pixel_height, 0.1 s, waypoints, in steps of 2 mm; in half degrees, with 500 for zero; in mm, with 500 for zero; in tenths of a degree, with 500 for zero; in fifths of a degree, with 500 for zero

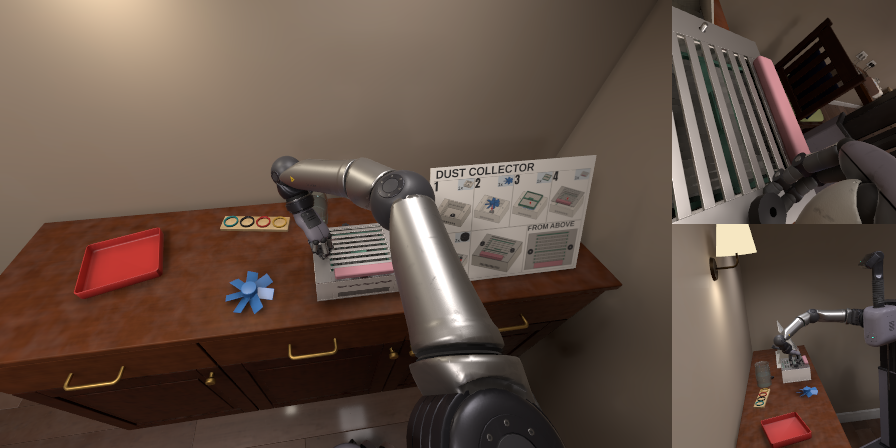R -39 527 426, -1 100 0, 60 0 -80, 19, tips 13 22 104, 20 53 106, 5 53 105, -9 35 48. Base. Head -33 46. Camera 1486, 0 72 70, 100 0 0

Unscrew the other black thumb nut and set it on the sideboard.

R319248479501453499485t499514496i498490497m500491496r500499501 B500500500 E503499
